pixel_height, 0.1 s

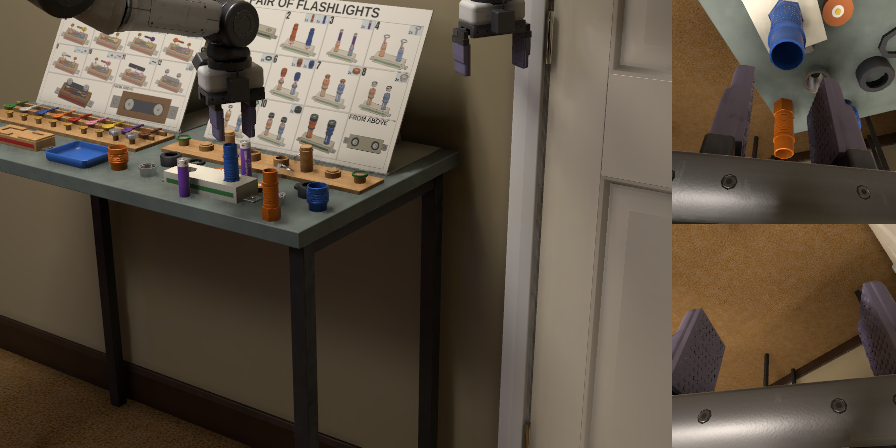R 249 402 1775, 3 100 1, 94 -3 35, 94. L -172 491 1712, 0 100 -1, 92 0 38, 39. Base. Camera 609, 0 36 93, 100 1 0

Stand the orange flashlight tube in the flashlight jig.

R491062207 L243121140 B500500500
